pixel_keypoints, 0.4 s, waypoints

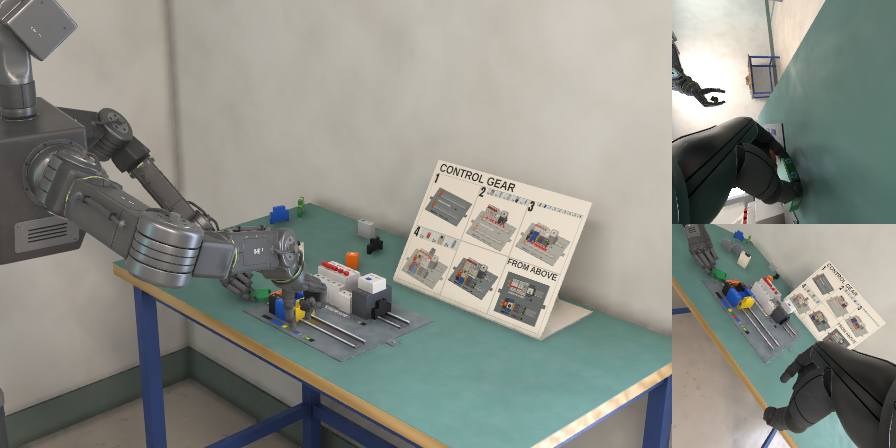R -65 173 1870, 0 93 36, 54 -30 78, 21, tips 12 16 104, 12 62 105, 5 37 62, -9 34 56, -18 33 50. L -192 160 2309, 73 62 27, -10 -30 95, 17, tips 10 -18 105, 12 -59 106, 6 -37 63, -8 -34 55, -18 -32 50. Base. Camera 973, -1 -94 -35

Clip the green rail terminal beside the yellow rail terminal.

R464550500456647499471633501t500500500i500499500m500500500r500500500l500500500 L375529491413578491415583497t502491498i501508498m500500495r500500497l501500497 B500500500
